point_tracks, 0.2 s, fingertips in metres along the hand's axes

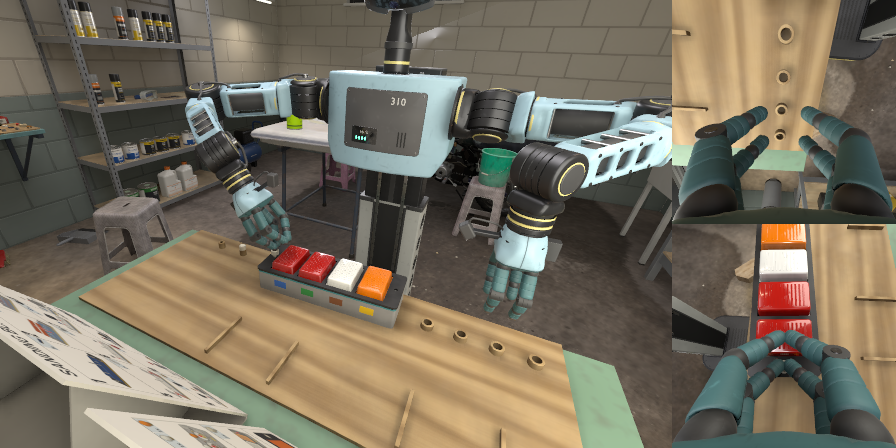R -124 34 687, 54 83 17, -38 42 -83, 0, tips 18 -6 132, 19 7 132, -19 6 132, -19 -7 132. L 276 125 527, -4 89 46, 38 -41 83, 34, tips 19 25 131, 19 -25 131, -19 -25 131, -19 25 131. Base. Camera 464, 4 -88 -47
0: (245.8, 192.4, 0.667)
1: (280.4, 236.7, 0.696)
2: (275.6, 240.9, 0.679)
3 thumb: (0.018, -0.006, 0.132)
4 index: (0.019, 0.007, 0.132)
5 middle: (-0.019, 0.006, 0.132)
6 ring: (-0.019, -0.007, 0.132)
10: (522.8, 235.3, 0.472)
11: (499.4, 288.2, 0.549)
12: (501.1, 307.8, 0.505)
13 thumb: (0.019, 0.025, 0.131)
14 index: (0.019, -0.025, 0.131)
15 middle: (-0.019, -0.025, 0.131)
16 ring: (-0.019, 0.025, 0.131)
base: (0.000, 0.000, 0.000)

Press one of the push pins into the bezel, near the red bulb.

0: (245.9, 195.6, 0.670)
1: (280.3, 239.5, 0.699)
2: (275.5, 243.7, 0.683)
3 thumb: (0.018, -0.002, 0.130)
4 index: (0.019, 0.003, 0.129)
5 middle: (-0.019, 0.000, 0.129)
6 ring: (-0.019, -0.001, 0.129)
10: (522.8, 235.2, 0.472)
11: (499.4, 288.1, 0.549)
12: (501.1, 307.7, 0.505)
15 middle: (-0.019, -0.026, 0.131)
